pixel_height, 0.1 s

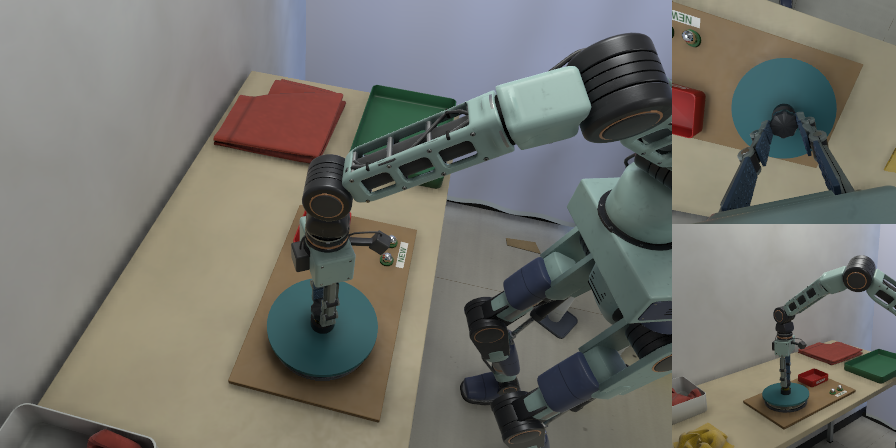R 16 780 505, 0 100 0, 30 0 -95, 40. Base. Camera 900, 4 75 66, 100 -5 0

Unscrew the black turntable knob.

R323302120500445500488 B500500500
